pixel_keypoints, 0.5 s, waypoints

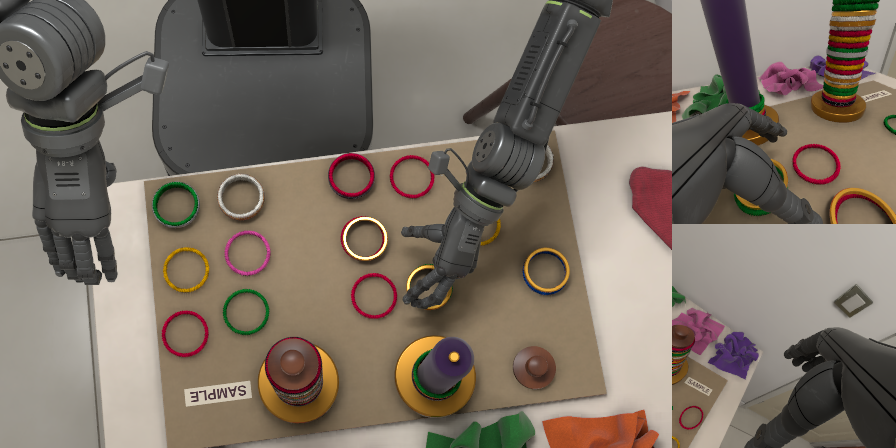R -212 -2 930, -1 25 97, 2 97 -25, 81, tips 13 -10 103, 18 89 104, 3 90 105, -11 90 102, -24 88 86. L 100 55 1337, -63 28 73, -6 -95 31, 81, tips 12 8 104, 20 -85 106, 5 -88 105, -8 -34 55, -18 -33 50. Camera 1370, 1 -25 -97

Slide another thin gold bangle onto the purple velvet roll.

R240439500274417500269574500 L594512517542470520523571521t500500500i500498500m500500500r500500500l501500499
